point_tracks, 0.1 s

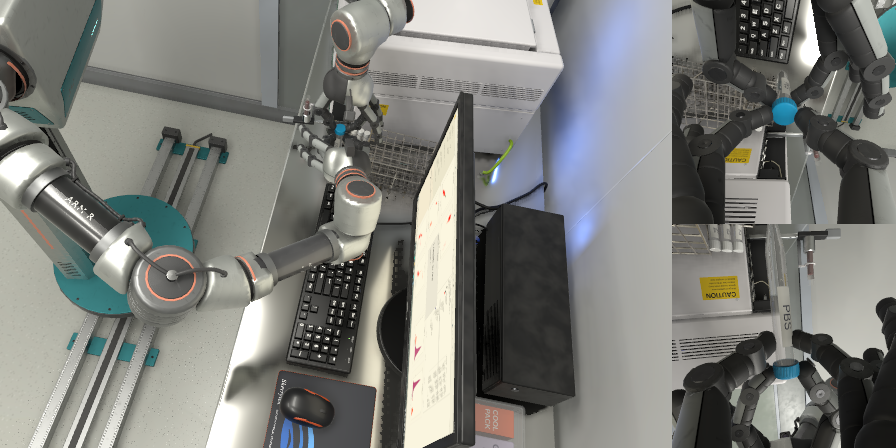R 8 -175 1061, -13 -62 77, -99 3 -14, 8, tips 0 -14 144, 23 78 144, 0 12 146, -23 78 145. L 11 -199 1036, -11 51 85, -99 -12 -5, 16, tips 0 18 145, 23 -78 145, 0 -16 146, -23 -78 145. Base. Camera 1811, 11 -50 -86
0: (347.0, 169.7, 0.968)
1: (345.3, 138.0, 1.063)
2: (332.0, 138.1, 1.059)
3: (0.000, -0.014, 0.144)
4: (0.023, 0.078, 0.144)
5: (0.000, 0.012, 0.146)
6: (-0.023, 0.078, 0.145)
10: (348.1, 79.2, 0.933)
11: (331.3, 122.7, 1.035)
12: (349.2, 125.1, 1.037)
13: (0.000, 0.018, 0.145)
14: (0.023, -0.078, 0.145)
15: (0.000, -0.016, 0.146)
16: (-0.023, -0.078, 0.145)
base: (0.000, 0.000, 0.000)

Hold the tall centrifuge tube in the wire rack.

0: (347.2, 169.6, 0.968)
1: (343.6, 137.9, 1.062)
2: (334.0, 138.0, 1.059)
3: (0.000, 0.011, 0.131)
4: (0.023, 0.079, 0.144)
5: (0.000, -0.027, 0.121)
6: (-0.023, 0.079, 0.145)
10: (348.6, 79.6, 0.933)
11: (335.5, 122.5, 1.036)
12: (345.5, 125.7, 1.035)
13: (0.000, 0.012, 0.143)
14: (0.023, -0.078, 0.144)
15: (0.000, -0.006, 0.143)
